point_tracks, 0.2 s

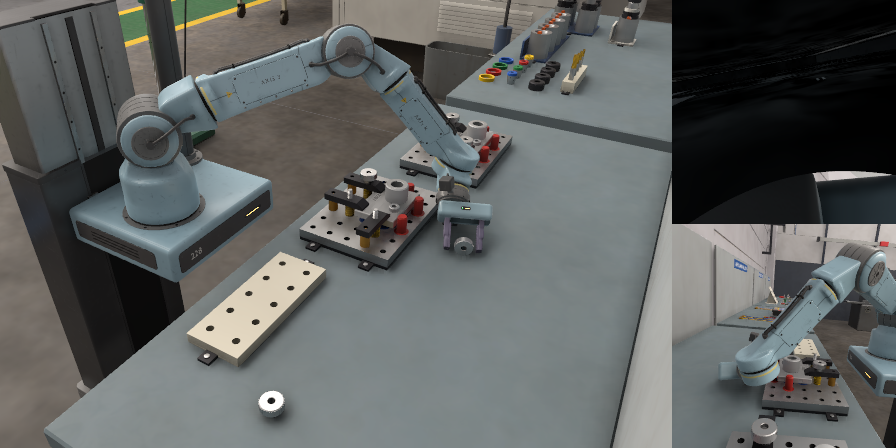R 226 38 1113, -15 89 -42, 99 9 -14, 50. Base. Camera 667, 0 -83 -56
0: (452.4, 189.7, 1.164)
1: (431.1, 240.5, 1.118)
2: (467.0, 244.1, 1.108)
base: (0.000, 0.000, 0.000)

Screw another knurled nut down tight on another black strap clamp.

0: (452.1, 181.6, 1.153)
1: (430.6, 232.7, 1.107)
2: (466.8, 236.1, 1.098)
